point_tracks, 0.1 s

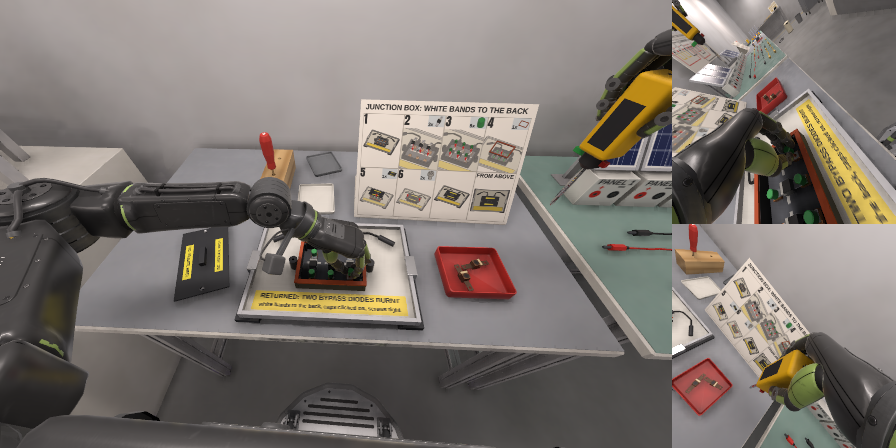R 404 -146 329, 0 67 75, -28 -72 64, 36, tips 17 21 124, 21 72 126, 4 72 125, -12 67 122, -28 67 109. L 29 96 502, 16 65 74, -99 7 16, 3, tips 14 -38 124, 25 -55 125, 6 -56 125, -10 -43 56, -22 -42 51. Base. Head 4 48. Camera 480, 0 -66 -75
0: (737.6, -2.4, 0.240)
1: (651.0, 126.1, 0.311)
2: (607.7, 108.5, 0.347)
3: (0.017, 0.021, 0.124)
4: (0.021, 0.072, 0.126)
5: (0.004, 0.072, 0.125)
6: (-0.012, 0.067, 0.122)
7: (-0.028, 0.067, 0.109)
10: (340.1, 233.3, 0.413)
11: (343.3, 268.9, 0.504)
12: (354.0, 268.4, 0.500)
13: (0.014, -0.038, 0.124)
14: (0.025, -0.055, 0.125)
15: (0.006, -0.056, 0.125)
16: (-0.010, -0.043, 0.056)
17: (-0.022, -0.042, 0.051)
base: (0.000, 0.000, 0.000)
head: (0.065, 0.844)

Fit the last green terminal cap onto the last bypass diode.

0: (739.0, -3.7, 0.239)
1: (645.4, 122.8, 0.315)
2: (613.6, 110.0, 0.341)
3: (0.019, 0.055, 0.113)
4: (0.021, 0.052, 0.120)
5: (0.004, 0.061, 0.122)
6: (-0.012, 0.063, 0.120)
10: (339.8, 234.3, 0.417)
11: (343.6, 269.5, 0.507)
12: (353.0, 269.1, 0.504)
13: (0.017, -0.053, 0.119)
14: (0.022, -0.045, 0.122)
15: (0.006, -0.049, 0.121)
17: (-0.021, -0.042, 0.051)
head: (0.068, 0.843)
